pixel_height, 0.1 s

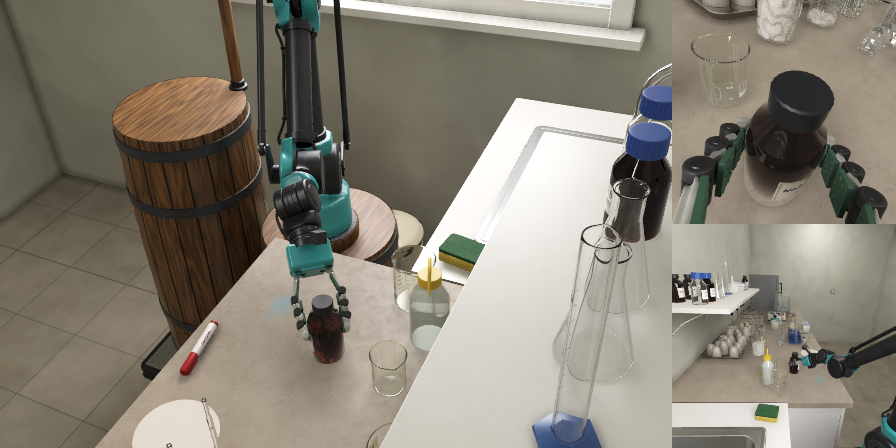R -92 986 994, 18 50 -85, -98 0 -21, 62. Camera 1055, -4 60 80, 100 7 0

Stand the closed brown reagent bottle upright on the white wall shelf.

R324325068500500500491
